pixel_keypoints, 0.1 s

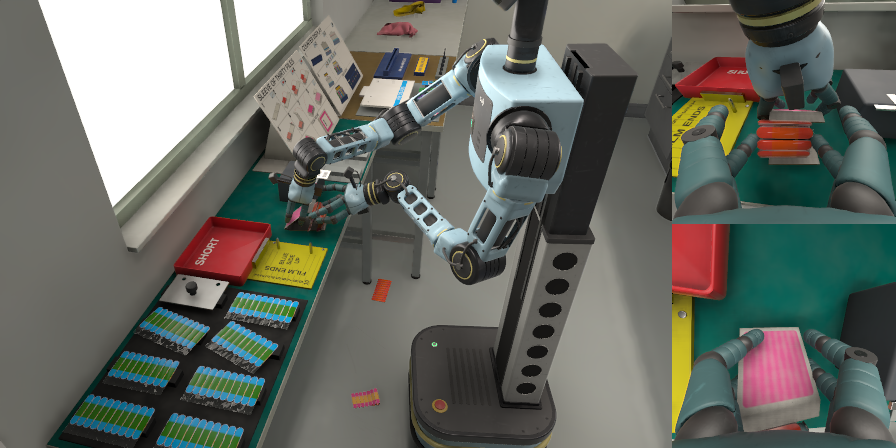R -111 -32 1448, -21 63 74, 10 -74 66, 40, tips 19 -28 131, 19 28 131, -19 28 131, -19 -28 131. L -41 -46 1395, -92 22 33, 15 -58 80, 112, tips 19 66 131, 19 -66 131, -19 -36 132, -19 39 132. Base. Camera 1675, -3 -80 -60

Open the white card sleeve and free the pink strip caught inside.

R467438500458496498461469502t499500500i500500500m500492498r500504500 L524463505488460505479500506t500500501i500500500m500516498r500483498 B500500500
